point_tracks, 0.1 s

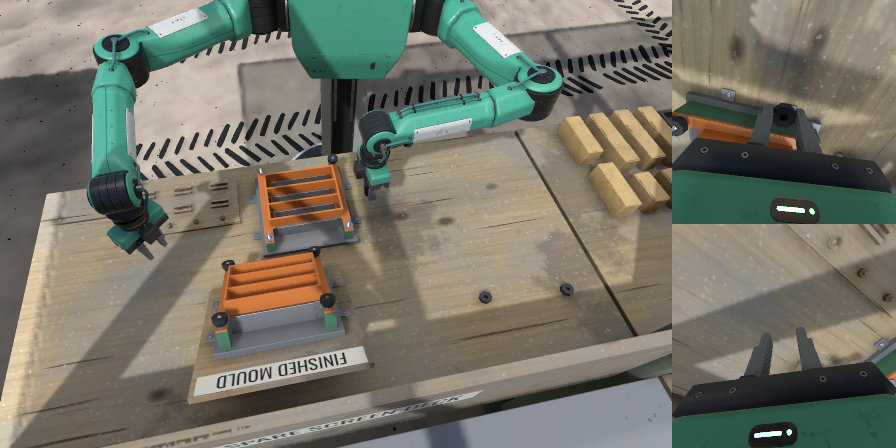R -416 55 949, -1 54 84, 56 -70 45, 31. L 88 -87 1070, -1 54 84, 28 81 -52, 27. Base. Camera 953, 1 -54 -84
0: (133.1, 218.1, 0.849)
1: (145.5, 255.0, 0.938)
2: (162.3, 239.0, 0.961)
10: (372.9, 158.5, 0.969)
11: (371.9, 196.6, 1.058)
12: (366.1, 182.7, 1.082)
base: (0.000, 0.000, 0.000)

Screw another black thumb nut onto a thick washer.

0: (133.3, 218.2, 0.849)
1: (145.7, 255.0, 0.938)
2: (162.4, 239.1, 0.961)
10: (353.7, 149.5, 0.964)
11: (353.5, 184.0, 1.061)
12: (349.0, 179.0, 1.070)
